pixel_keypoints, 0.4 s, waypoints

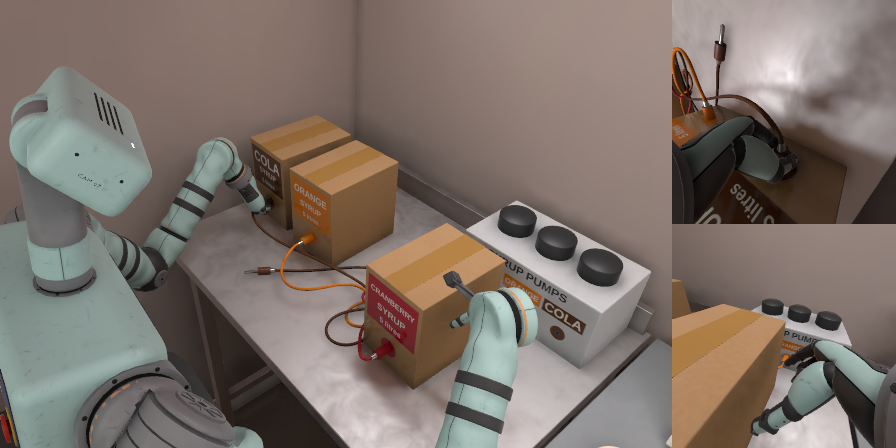R 232 145 924, -33 37 87, 82 -34 46, 54, tips 12 -6 104, 13 84 105, 6 37 62. L -174 -51 1382, 29 5 96, -49 -85 19, 0, tips 18 -38 101, 15 -45 103, 5 -38 53. Base. Camera 828, 0 -80 -60

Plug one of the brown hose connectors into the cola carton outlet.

R683602499623644499654617499t500500500i500500500m500500500 L404462491424464492427474492t499477487i505526484m500500500 B500500500
